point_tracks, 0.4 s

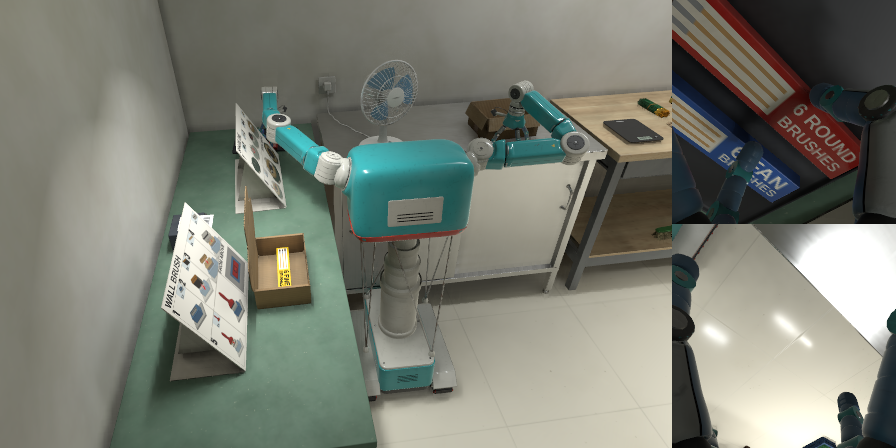R 699 -329 1917, 3 79 62, 99 -9 7, 126, tips 0 -73 123, 94 0 110, 0 72 123, -94 0 110. L -298 -409 2224, -4 72 69, 100 -2 8, 50, tips 0 31 123, 96 0 109, 0 -31 123, -97 0 108. Base. Camera 1045, -2 -80 -60
0: (514.9, 113.6, 1.843)
1: (491.0, 142.7, 1.912)
2: (526.2, 140.0, 1.922)
3: (0.000, -0.073, 0.123)
4: (0.094, 0.000, 0.110)
5: (0.000, 0.072, 0.123)
6: (-0.094, 0.000, 0.110)
10: (269.8, 112.6, 2.141)
11: (278.7, 135.2, 2.227)
12: (263.7, 135.4, 2.221)
13: (0.000, 0.031, 0.123)
14: (0.096, 0.000, 0.109)
15: (0.000, -0.031, 0.123)
16: (-0.097, 0.000, 0.108)
base: (0.000, 0.000, 0.000)

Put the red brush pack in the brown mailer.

0: (514.9, 113.6, 1.842)
1: (491.0, 142.6, 1.912)
2: (526.3, 140.0, 1.921)
4: (0.097, 0.000, 0.107)
6: (-0.096, 0.000, 0.109)
10: (270.5, 116.8, 2.156)
11: (279.3, 139.3, 2.241)
12: (264.5, 139.4, 2.236)
